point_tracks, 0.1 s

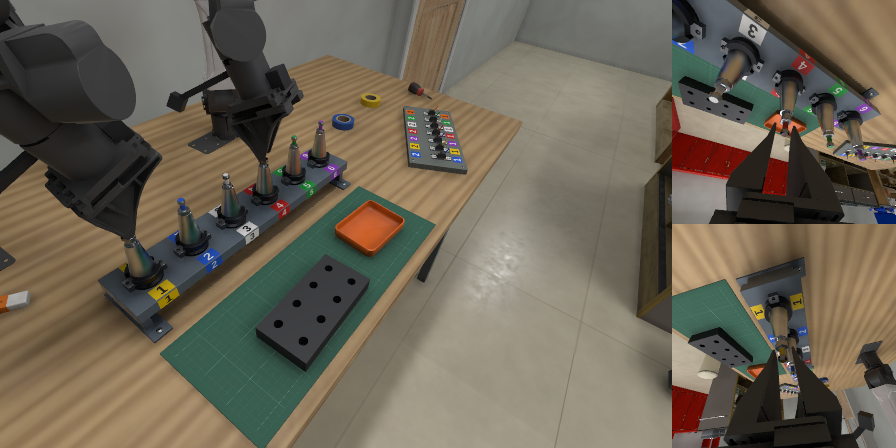R -265 4 428, 18 44 88, -77 -49 40, 21. L -123 -122 579, 33 75 57, 24 -65 72, 21. Camera 472, 9 -72 -69
0: (24.9, 170.7, 0.323)
1: (127.8, 234.8, 0.420)
2: (110.5, 218.4, 0.437)
10: (223.4, 77.9, 0.510)
11: (265.5, 143.5, 0.593)
12: (255.9, 155.7, 0.564)

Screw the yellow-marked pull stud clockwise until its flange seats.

0: (34.2, 175.4, 0.319)
1: (127.2, 229.7, 0.425)
2: (115.0, 224.0, 0.430)
10: (220.7, 81.2, 0.502)
11: (262.0, 146.2, 0.587)
12: (260.3, 152.6, 0.572)
